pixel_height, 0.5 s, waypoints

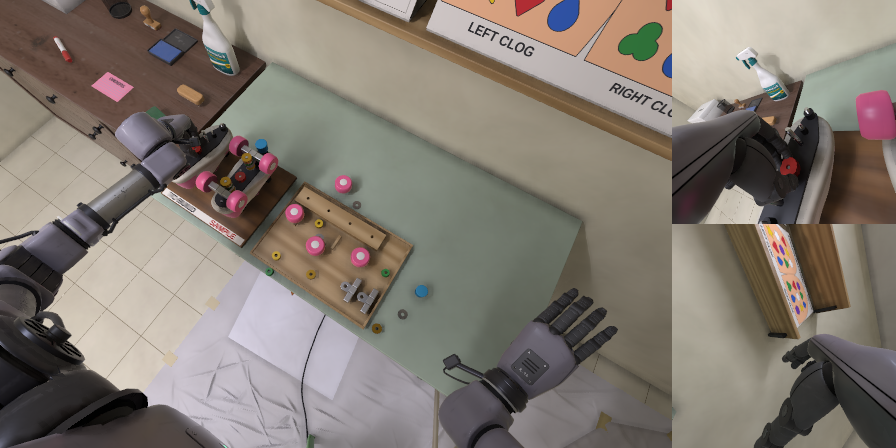R 368 570 44, 82 44 37, 18 -80 57, 96, tips 15 -12 123, 26 105 124, 5 106 125, -16 106 122, -40 102 103. L -370 731 497, 0 100 0, 11 0 -99, 16, tips 15 -29 124, 22 -62 125, 5 -58 124, -12 -42 57, -27 -39 52. Base. Head 33 69. Camera 869, 0 93 36, 100 0 0

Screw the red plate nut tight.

R558323299m500500500r500500500 L193147139500497500505t500503500i500497500m500497500r500500501l500500501 B500500500 E499500
